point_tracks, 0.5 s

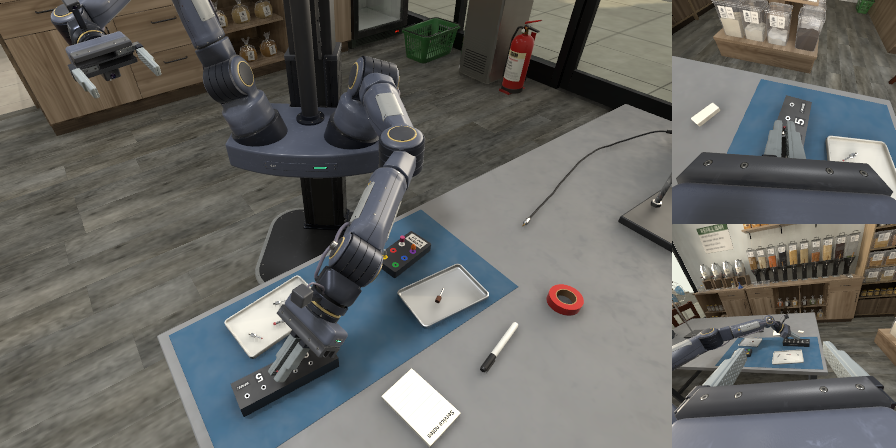R -397 -273 800, 66 63 -40, -74 50 -45, 110. L -93 243 702, -56 83 6, -66 -49 57, 6. Camera 701, -4 -73 -68
0: (96.3, 48.3, 0.848)
1: (156.4, 66.6, 0.829)
2: (89.6, 90.2, 0.771)
10: (319.2, 311.2, 0.695)
11: (274.1, 365.1, 0.709)
12: (283.2, 375.7, 0.694)

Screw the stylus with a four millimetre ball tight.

0: (96.3, 48.4, 0.848)
1: (156.4, 66.6, 0.829)
2: (89.6, 90.1, 0.771)
10: (322.0, 314.2, 0.692)
11: (272.5, 362.4, 0.713)
12: (285.7, 380.3, 0.689)
